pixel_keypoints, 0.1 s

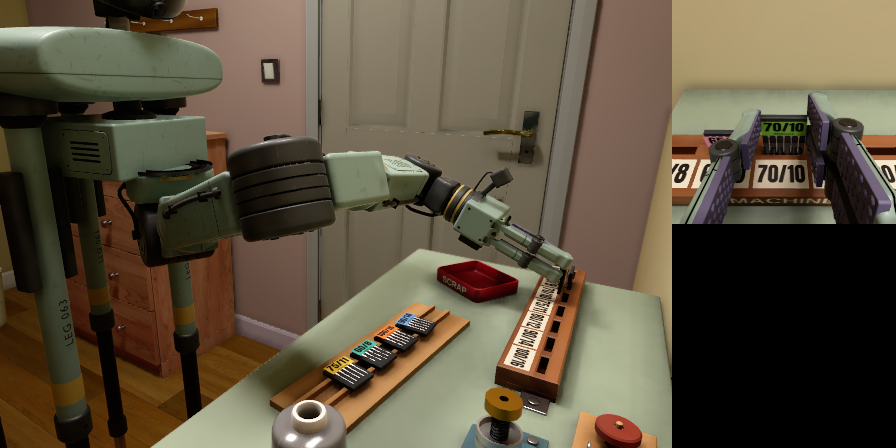R 324 53 679, 78 51 -36, -53 23 -82, 35. Base. Camera 1226, 1 -96 -29

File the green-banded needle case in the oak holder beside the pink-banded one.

R646497501723545495718561501 B500500500
